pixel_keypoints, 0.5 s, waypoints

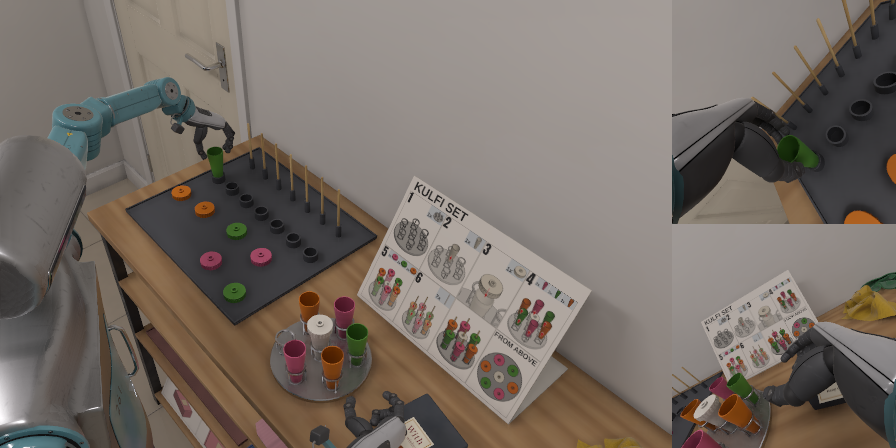R 57 295 1079, -19 -36 91, 98 -12 15, 29, tips 15 16 124, 15 77 125, 6 43 74. L -314 -189 1676, -1 74 67, -85 35 -39, 48, tips 15 -16 124, 21 -79 126, 4 -79 125. Base. Camera 1083, 1 -74 -67

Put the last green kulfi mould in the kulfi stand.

R551833500520764500546757499t501501500i500500500m500500500 L373333501369397502390386500t500496500i500506500m500506500
